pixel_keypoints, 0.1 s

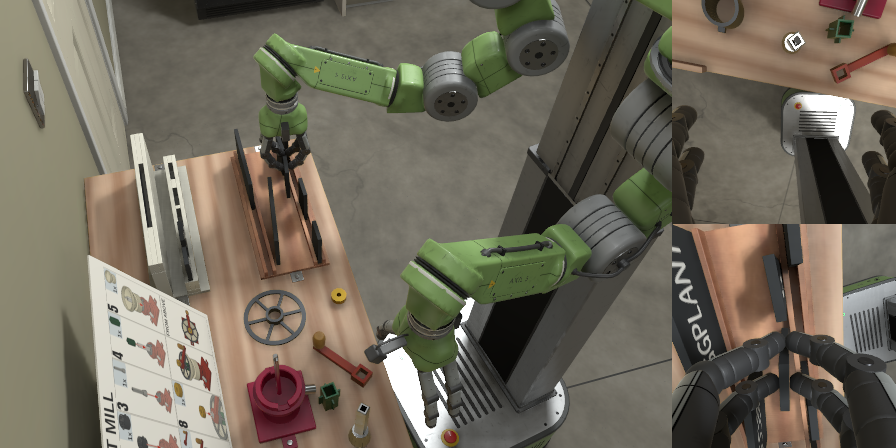R -105 -136 1401, -3 60 80, 99 -11 11, 0, tips 18 -6 147, 18 9 146, -18 11 146, -18 -11 147. L 118 213 997, -2 60 80, -43 -73 53, 126, tips 18 74 147, 18 -74 147, -18 -74 147, -18 74 147. Base. Camera 2009, 2 -60 -80

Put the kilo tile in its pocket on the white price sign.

R445317479442384480452382480t500502500i500495500m500499499r500500499 L589658500 B500500500
